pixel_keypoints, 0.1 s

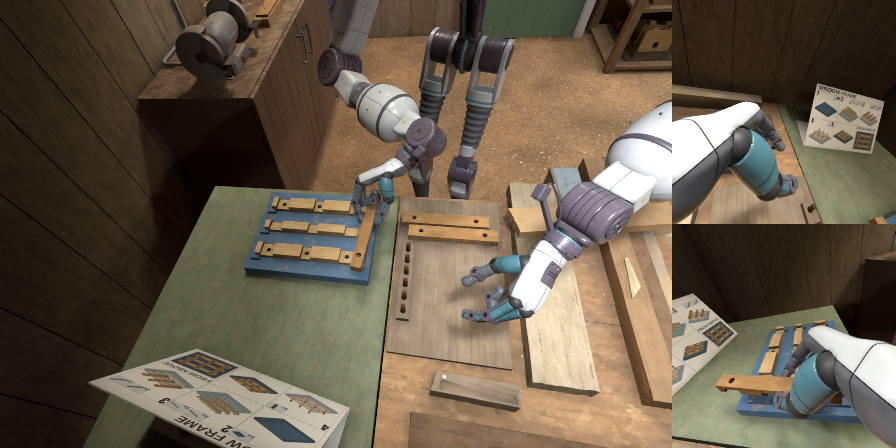R 90 -17 976, -11 98 18, -94 -16 30, 10, tips 21 37 153, 23 80 154, 9 55 79. L 259 140 696, -63 34 70, 18 -81 56, 28, tips 22 -24 153, 22 -92 155, 9 -55 93. Camera 892, -13 -60 -79

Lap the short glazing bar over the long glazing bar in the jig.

R518414522516480522510479518t502515496i502486496m500500500 L696586501633588503633627498t500500500i500500500m500500500
